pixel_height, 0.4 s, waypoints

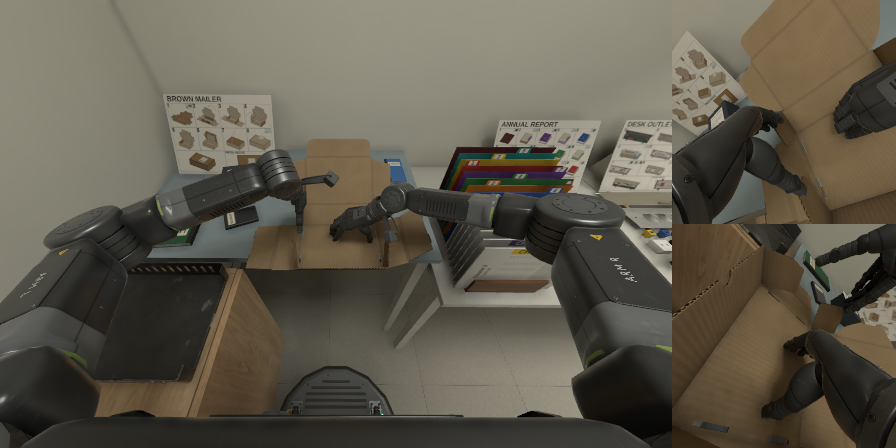R 50 571 436, 0 99 12, -99 -2 10, 96, tips 16 -10 123, 21 102 125, 4 106 125, -13 104 121, -28 103 103. L -100 465 441, 0 100 -9, 5 -9 -99, 96, tips 15 12 123, 21 -105 124, 4 -106 125, -12 -106 121, -27 -102 103. Base. Head 0 49. Camera 587, 0 75 66, 100 0 0

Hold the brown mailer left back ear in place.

R351240005498500497488t500505502i500498501m500498501r500500500l500500500 L302204107488500499499t502516491i500485491m500484491r500487493l500488492 B500500500
